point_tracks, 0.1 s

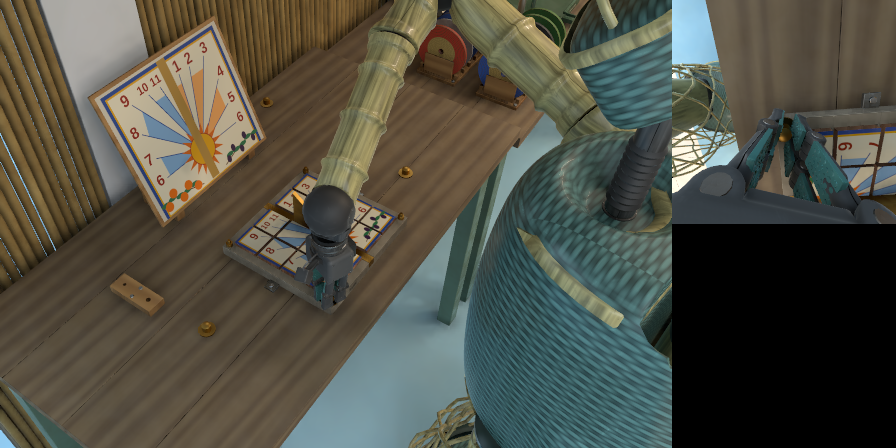R -12 133 1286, 0 67 74, -56 -61 56, 13. Base. Camera 1095, 0 -67 -74
0: (328.4, 252.1, 1.197)
1: (333.6, 297.9, 1.277)
2: (324.0, 286.4, 1.295)
base: (0.000, 0.000, 0.000)

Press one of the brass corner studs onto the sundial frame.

0: (328.3, 251.8, 1.197)
1: (337.0, 301.7, 1.270)
2: (320.7, 282.1, 1.301)
